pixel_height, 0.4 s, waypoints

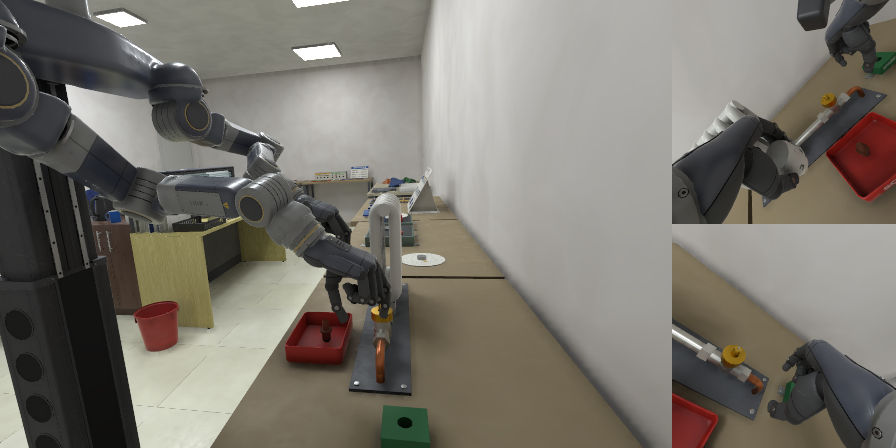R 29 247 527, 14 99 -1, 97 -14 -19, 32, tips 15 14 124, 15 79 125, 6 44 74, -10 40 66, -21 39 59. L -26 207 769, 23 97 1, -92 21 34, 39, tips 15 -19 124, 24 -74 126, 5 -73 125, -10 -43 56, -22 -42 51. Base. Camera 375, -1 19 98, 100 6 0

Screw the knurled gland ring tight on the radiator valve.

R344329133495472485499t500500500i500500500m500500500r500500499l500500500 L333255178499498511486t504458484i498522494m500520493r500500500l501501501 B500500500
